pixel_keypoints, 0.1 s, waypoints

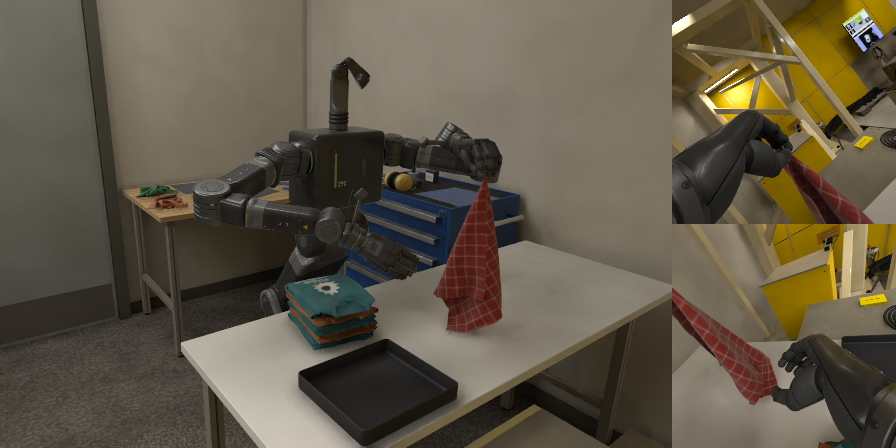R 181 90 1282, 63 35 69, 62 30 -73, 31, tips 15 24 125, 21 70 126, 4 70 125, -13 70 122, -28 73 109. L 377 -126 1290, 19 89 -42, -20 46 87, 0, tips 16 -46 121, 21 -54 124, 4 -55 124, -12 -51 121, -28 -53 109. Base. Camera 1482, 2 -96 -29

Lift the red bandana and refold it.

R541530502562545501575553506t500500500i500499500m500500500r500500500l500500500 L631360498643420499646413498t502492496i499508497m500503498r500499500l500499500 B500500500
